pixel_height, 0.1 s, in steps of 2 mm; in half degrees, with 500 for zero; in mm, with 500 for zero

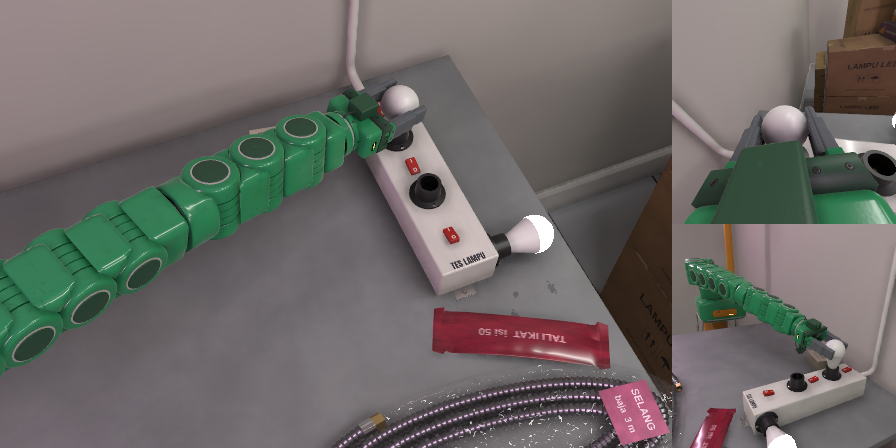R 144 1265 1029, 75 21 63, 65 0 -76, 58. Camera 2169, 3 84 53, 100 -3 0

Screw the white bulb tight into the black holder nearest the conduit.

R401102451501519500496
